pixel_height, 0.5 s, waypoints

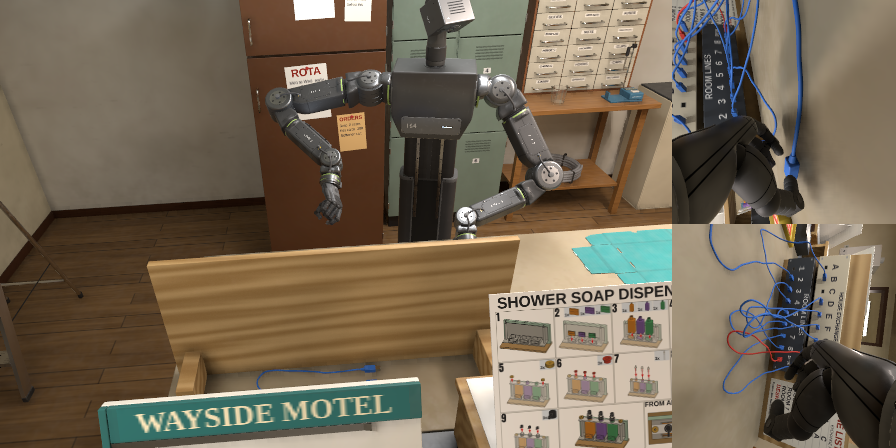R -73 835 1305, -57 68 -46, 62 0 -78, 16, tips 14 19 91, 14 59 91, 5 36 62, -8 34 56, -18 33 50. L 388 1008 1205, 49 68 -55, 75 0 66, 16, tips 14 -19 91, 14 -60 91, 5 -36 62, -8 -34 55, -18 -33 50. Base. Camera 1019, -2 54 84, 100 4 0

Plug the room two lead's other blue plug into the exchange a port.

R321221184500500500500t500499500i500500500m500500500r500500500l500500500 L473283003500500500499t500498500i500502500m500500499r500500499l500500500 B500500500
